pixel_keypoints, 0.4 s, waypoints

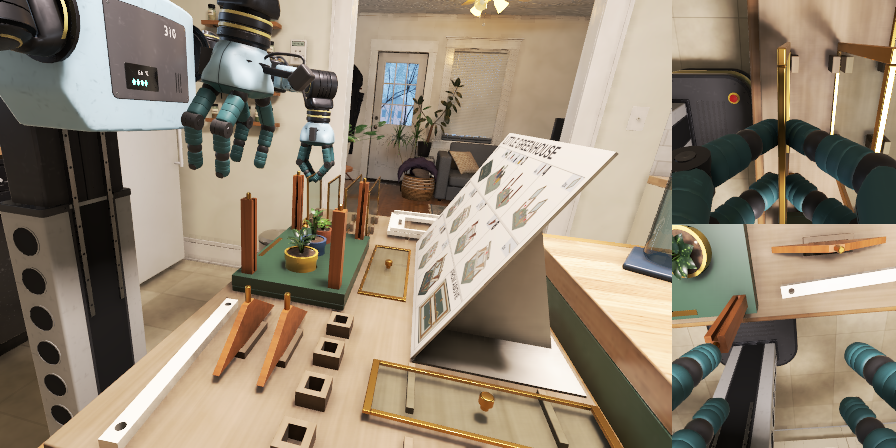R -135 -84 456, -21 92 33, -30 26 -92, 70, tips 19 -44 131, 19 43 131, -19 43 131, -19 -43 131. L -54 -125 921, -7 95 30, 97 14 -20, 0, tips 19 6 131, 19 -7 131, -19 -7 131, -19 6 130. Base. Camera 295, 7 -95 -30

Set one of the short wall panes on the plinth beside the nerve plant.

R383229360433398386329395458t500487500i500514500m500514500r500486500 L479311427481390427472388435t500475484i500536473m500536473r500467476 B500500500
